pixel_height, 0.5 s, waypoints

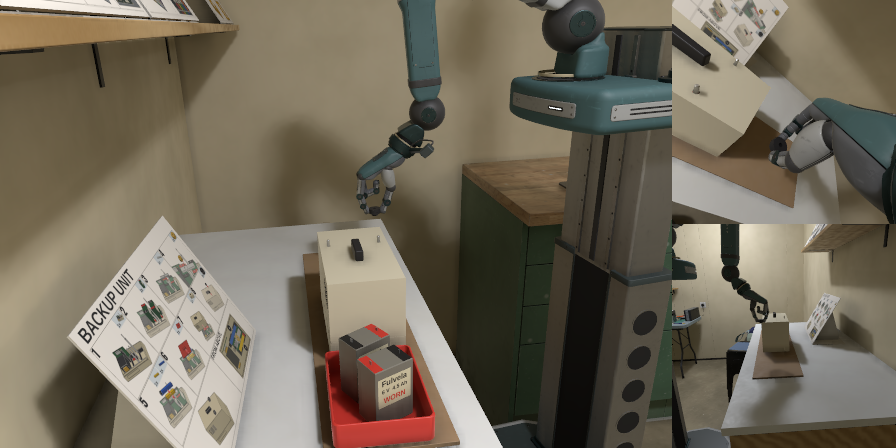R 70 393 1157, -1 100 1, -100 -1 4, 8, tips 15 32 124, 16 66 125, 7 45 63. Camera 587, -2 35 94, 100 5 0

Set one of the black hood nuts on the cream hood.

R377214220499468499492t501512497i501488496m500500500
